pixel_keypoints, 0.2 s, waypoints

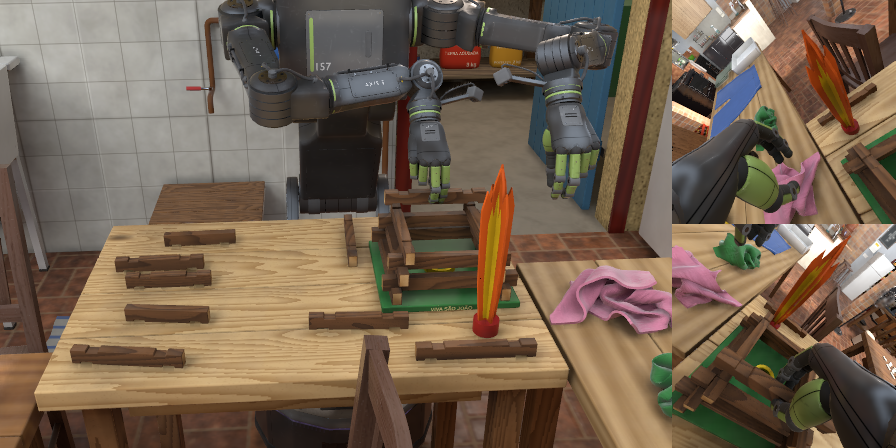R 192 -59 1387, 2 89 46, 6 46 -89, 13, tips 15 32 124, 23 60 125, 6 60 125, -10 42 56, -22 42 51. L 377 -65 1228, 1 89 46, -6 -46 88, 30, tips 15 -24 124, 24 -69 125, 6 -70 125, -10 -40 66, -21 -39 59. Base. Camera 733, -1 -89 -46

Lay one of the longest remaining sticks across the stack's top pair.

R602369503597453498599460507t501515495i499491497m500493496r500500500l500500500 L727342500712432502722452498t500501500i500500500m500500500l500500500 B500500500
